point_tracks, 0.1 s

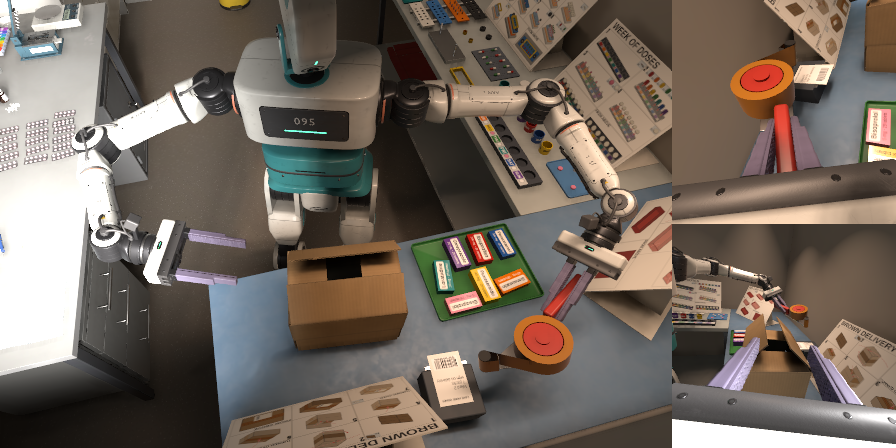R -208 77 881, 99 15 6, -9 84 -54, 76. L 472 189 917, -46 88 14, -62 -43 66, 22. Base. Camera 1086, -1 -54 -84
0: (176.7, 252.0, 0.874)
1: (239.8, 240.4, 0.907)
2: (229.7, 281.2, 0.856)
10: (582.6, 262.3, 0.901)
11: (543.7, 304.9, 0.931)
12: (562.1, 315.8, 0.904)
base: (0.000, 0.000, 0.000)

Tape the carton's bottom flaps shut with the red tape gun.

0: (176.5, 251.9, 0.875)
1: (239.6, 240.3, 0.907)
2: (229.5, 281.0, 0.856)
10: (571.3, 250.9, 0.864)
11: (535.3, 298.0, 0.888)
12: (543.5, 303.1, 0.872)
